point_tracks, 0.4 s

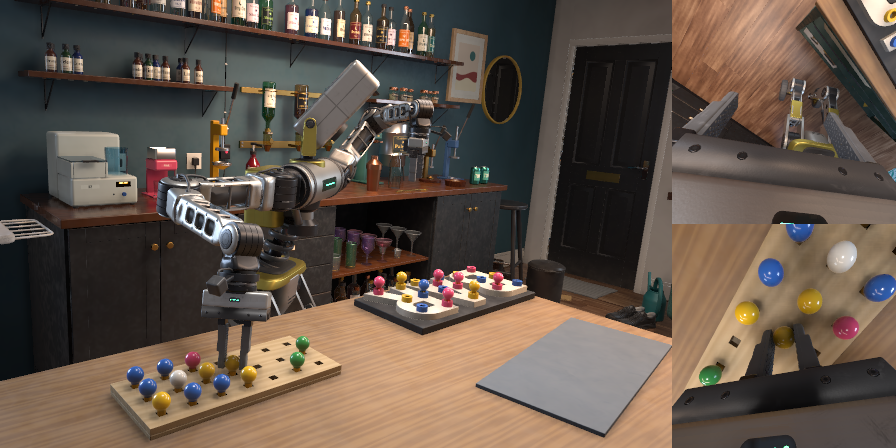R -177 236 956, -7 100 -6, -100 -6 2, 25. L 254 -153 1777, -6 98 20, -31 17 -93, 110. Base. Camera 473, 6 -98 -20
0: (237.1, 290.1, 0.964)
1: (244.9, 361.2, 0.955)
2: (218.7, 359.3, 0.956)
10: (418.0, 137.0, 1.754)
11: (410.9, 176.9, 1.717)
12: (418.2, 173.2, 1.838)
base: (0.000, 0.000, 0.000)

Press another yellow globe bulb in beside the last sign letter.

0: (237.2, 285.7, 0.962)
1: (242.3, 356.6, 0.954)
2: (221.4, 355.2, 0.955)
